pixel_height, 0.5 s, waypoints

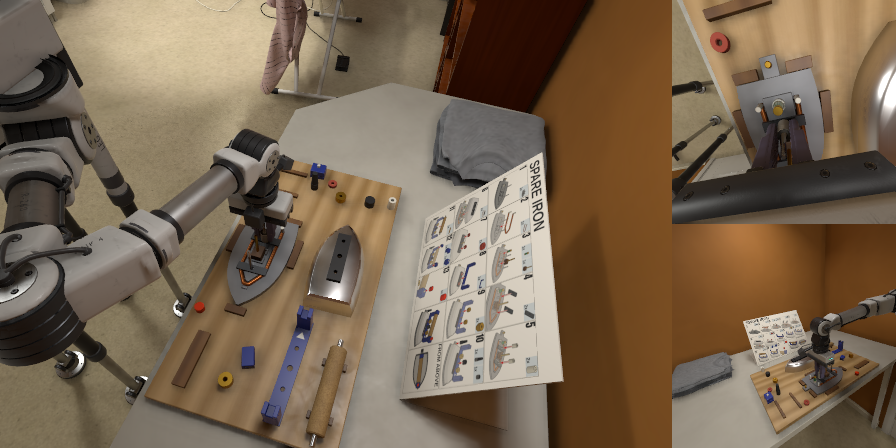R -96 687 479, 0 100 0, 96 0 -27, 17. Base. Camera 752, 6 80 60, 100 -7 0

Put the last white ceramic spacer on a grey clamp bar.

R264230073500500500513
